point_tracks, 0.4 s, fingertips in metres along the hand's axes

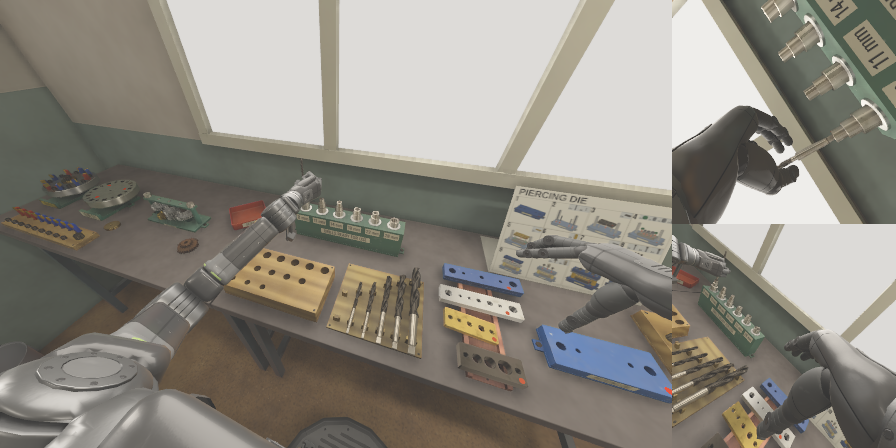R 337 100 360, -18 48 86, -14 -88 46, 96, tips 15 -12 123, 21 106 124, 4 106 125, -13 107 122, -28 104 102. L -108 -145 767, -30 -58 75, -95 21 -22, 25, tips 15 -27 124, 23 -68 126, 6 -66 125, -10 -41 61, -21 -40 55. Base. Head 21 41. Camera 626, 0 -76 -66
0: (647.8, 259.8, 0.257)
1: (567.1, 324.5, 0.333)
2: (525.7, 251.6, 0.387)
3 thumb: (0.015, -0.012, 0.123)
4 index: (0.021, 0.106, 0.124)
5 middle: (0.004, 0.106, 0.125)
6 ring: (-0.013, 0.107, 0.122)
7 little: (-0.028, 0.104, 0.102)
10: (311.3, 198.2, 0.676)
11: (297.0, 181.7, 0.762)
12: (310.0, 179.5, 0.772)
13 thumb: (0.015, -0.027, 0.124)
14 index: (0.023, -0.068, 0.126)
15 middle: (0.006, -0.066, 0.125)
16 ring: (-0.010, -0.041, 0.061)
17 little: (-0.021, -0.040, 0.055)
base: (0.000, 0.000, 0.000)
head: (0.373, 0.711)

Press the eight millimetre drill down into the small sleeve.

0: (648.1, 260.0, 0.257)
1: (567.2, 324.7, 0.333)
2: (525.8, 251.7, 0.387)
10: (310.9, 186.1, 0.629)
11: (297.4, 176.8, 0.727)
12: (310.3, 173.3, 0.734)
13 thumb: (0.015, -0.028, 0.124)
14 index: (0.023, -0.066, 0.125)
15 middle: (0.006, -0.067, 0.125)
16 ring: (-0.010, -0.039, 0.064)
17 little: (-0.021, -0.039, 0.060)
head: (0.375, 0.711)
